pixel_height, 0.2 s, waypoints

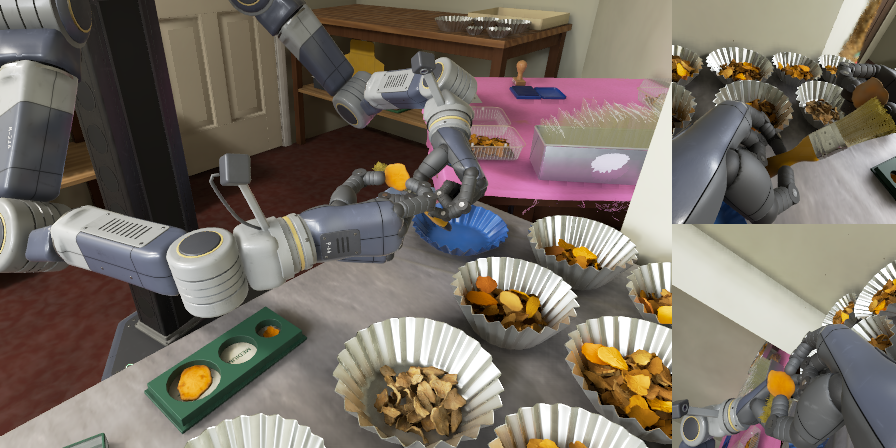R 69 233 495, 48 -12 87, 87 0 -49, 13, tips 17 27 106, 17 66 108, 6 45 64, -10 42 57, -22 42 52. L 111 313 543, -60 64 -48, -63 0 78, 4, tips 17 -33 107, 19 -58 108, 6 -45 62, -10 -43 56, -22 -42 51. Base. Camera 405, -1 51 86, 100 2 0

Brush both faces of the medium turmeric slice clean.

R398177172500500500487t500503499i500495498m500500500r500500500l500500500 L430217092500500500496t501492496i501507496m500501501r500500500l501501501
